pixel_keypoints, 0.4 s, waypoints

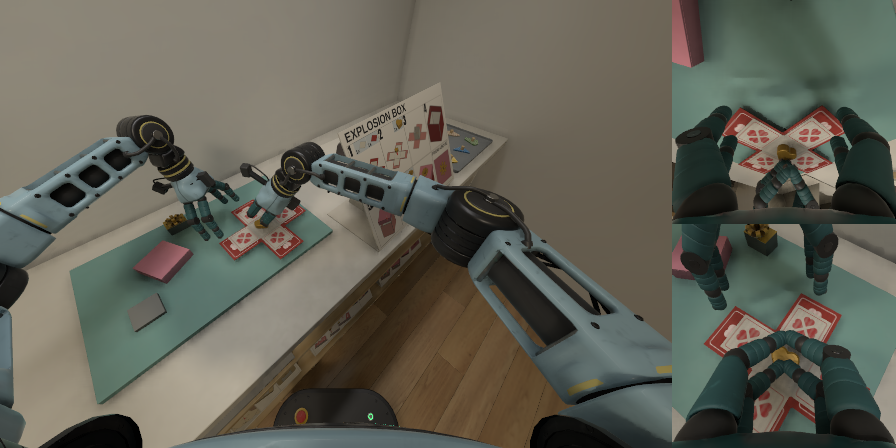R -200 -25 574, -63 42 66, 18 -74 64, 0, tips 19 -2 130, 19 7 131, -19 5 130, -19 -5 130. L -294 -22 573, 26 64 72, 2 -75 66, 109, tips 18 63 131, 19 -63 131, -19 -62 131, -19 63 131. Base. Camera 1281, 0 -66 -75

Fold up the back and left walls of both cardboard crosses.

R443450508420490507423482507t500525483i500462469m500464471r500536471 L350432509390460513372518506t500500500i500499500m500499500r500501500 B500500500
